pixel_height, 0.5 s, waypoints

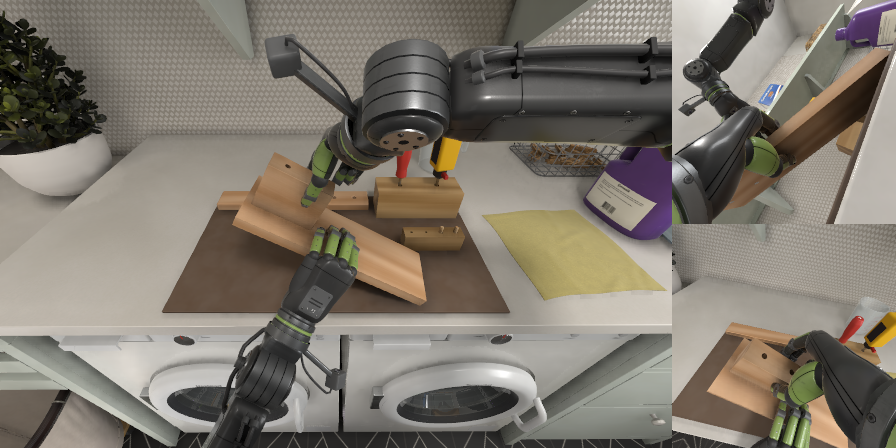R -37 238 349, -47 88 6, 13 0 99, 30, tips 15 24 124, 24 68 125, 7 69 125, -10 40 61, -21 39 55. L 7 338 336, 14 4 99, -60 80 5, 11, tips 15 -31 125, 21 -57 125, 5 -56 124, -12 -54 120, -27 -54 108. Base. Head 0 41. Camera 437, 0 66 75, 100 0 0

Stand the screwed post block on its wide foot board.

R310188199500500500485t504537486i497482494m499482492r500501496l500500497 L339242099500502501507t500505500i500495500m500495500r500495500l500495500 B500500500 E499500
